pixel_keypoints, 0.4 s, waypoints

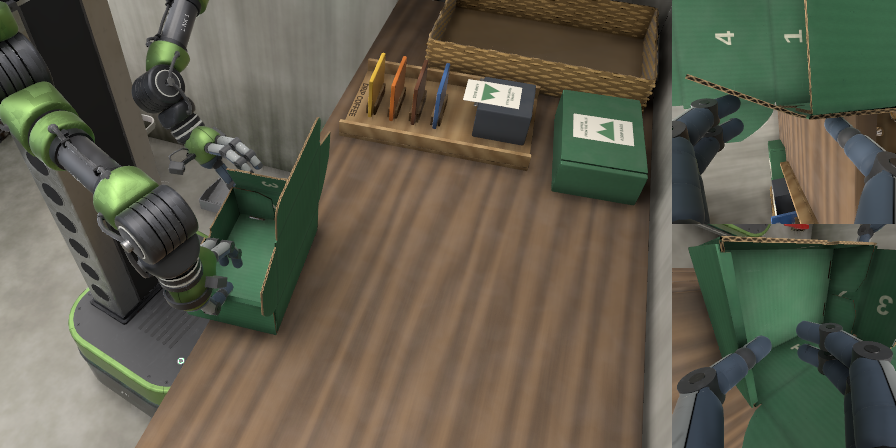R -169 79 964, 25 4 97, 12 -99 1, 22, tips 0 -20 146, 12 19 146, -12 19 147. L -154 -78 1119, 77 58 -26, -9 50 86, 73, tips 0 45 145, 12 -46 147, -12 -44 146. Base. Camera 1687, 0 -67 -74

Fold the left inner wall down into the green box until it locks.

R356584506390603505394550505t500486503i500500500m500500500 L368378482416457501409433485i500501500m500499500 B500500500
